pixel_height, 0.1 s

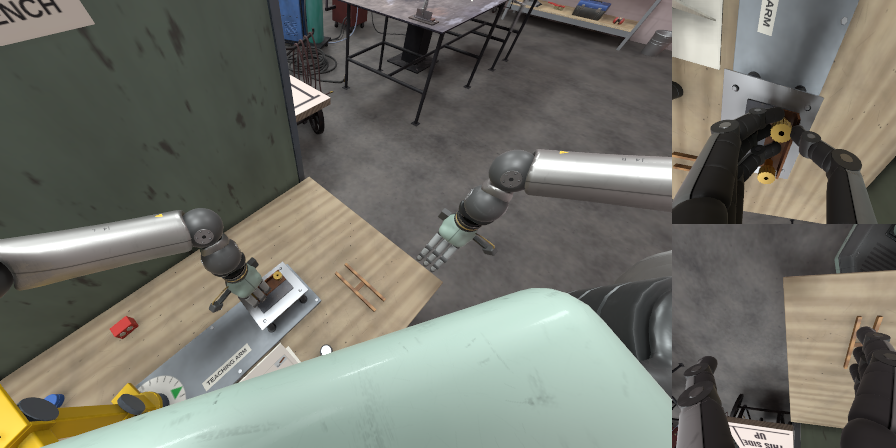R 313 619 354, 3 99 17, -70 14 -70, 126, tips 0 -86 138, 23 85 140, 0 85 140, -23 84 140. L -237 696 233, 1 100 0, -83 1 56, 18, tips 0 16 144, 23 -9 144, 0 -20 147, -23 -9 144. Base. Camera 835, 0 83 56, 100 0 0

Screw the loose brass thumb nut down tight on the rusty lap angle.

R443242216t500500500i500500500m500500500r500501500 L253291139500554500485t500488495i500500500m500515495r500500500 B500500500
